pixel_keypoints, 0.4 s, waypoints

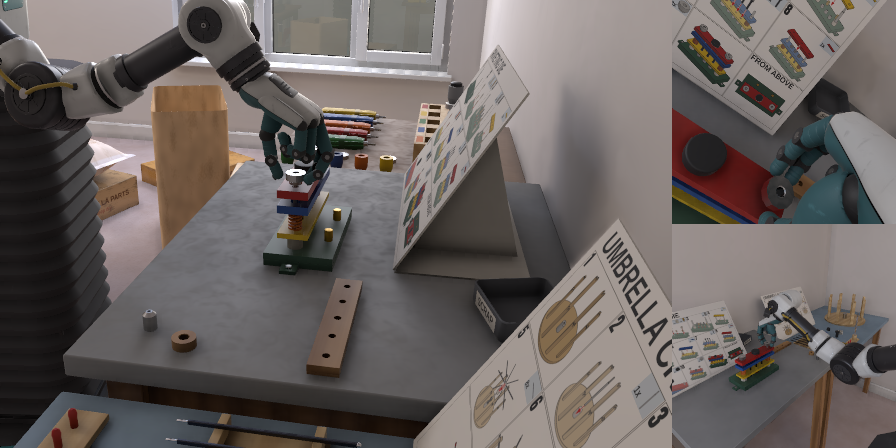R -57 -73 913, -4 92 40, 99 10 -13, 30, tips 15 24 124, 24 69 125, 6 69 125, -10 40 66, -21 39 59. Base. Camera 1232, 3 -92 -40

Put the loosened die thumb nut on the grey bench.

R460291501448419499468422502t500507500i500493500m500493500r500500500l500500500 B500500500
